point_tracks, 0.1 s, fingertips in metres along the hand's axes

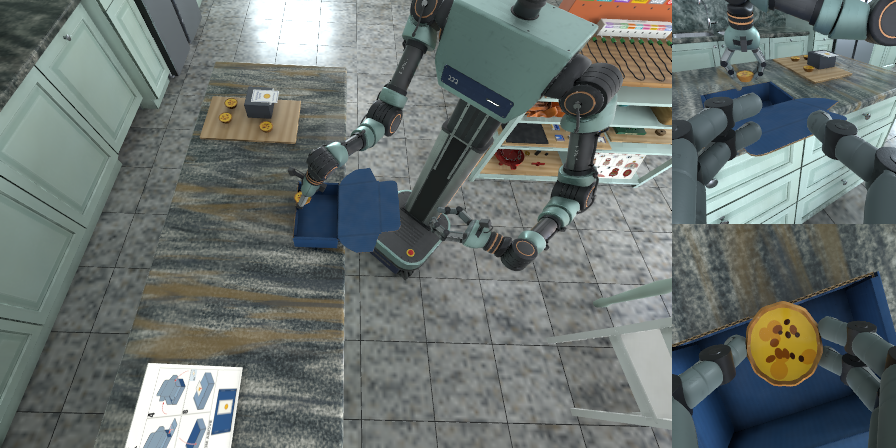R -114 -93 1050, -33 33 88, 31 -85 43, 47, tips 0 -34 145, 12 31 146, -12 30 146. L 306 -21 897, -84 -45 31, 55 -73 41, 32, tips 0 25 145, 12 -24 146, -12 -24 147. Base. Camera 1910, 3 -45 -89
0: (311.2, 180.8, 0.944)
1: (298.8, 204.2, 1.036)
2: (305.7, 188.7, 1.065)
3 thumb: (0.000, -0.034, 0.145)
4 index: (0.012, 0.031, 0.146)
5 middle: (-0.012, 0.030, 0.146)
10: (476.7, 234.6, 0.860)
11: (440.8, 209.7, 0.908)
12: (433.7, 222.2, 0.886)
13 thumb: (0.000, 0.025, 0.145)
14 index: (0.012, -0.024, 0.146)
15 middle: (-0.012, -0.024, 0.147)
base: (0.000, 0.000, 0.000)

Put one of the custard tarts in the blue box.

0: (311.0, 180.9, 0.945)
1: (299.6, 202.7, 1.039)
2: (305.0, 190.7, 1.062)
3 thumb: (0.000, -0.030, 0.145)
4 index: (0.012, 0.030, 0.146)
5 middle: (-0.012, 0.028, 0.145)
10: (476.4, 234.7, 0.860)
11: (440.5, 209.8, 0.908)
12: (433.4, 222.2, 0.886)
15 middle: (-0.012, -0.023, 0.146)
base: (-0.025, -0.034, 0.106)
